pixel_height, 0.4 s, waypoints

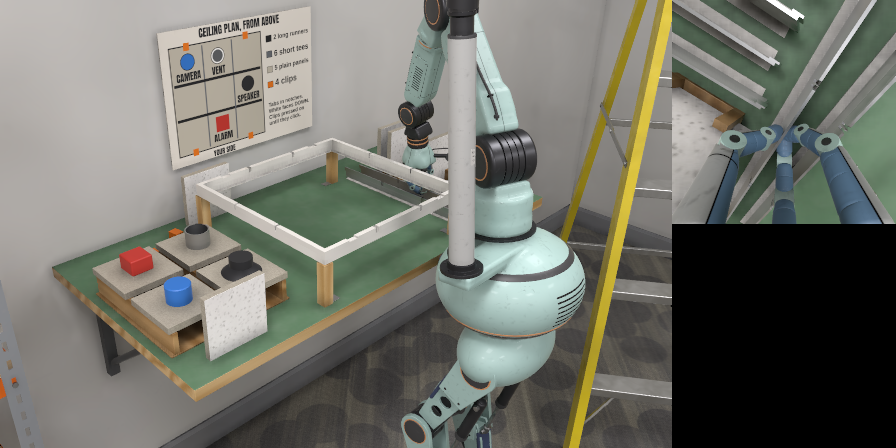R 249 865 1854, 12 99 12, -70 17 -69, 0, tips 0 -9 145, 5 3 145, -5 3 145. Base. Camera 891, 0 47 88, 100 0 0

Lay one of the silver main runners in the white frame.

R420185037500500500540t500528479i466480465m533480465 B500500500
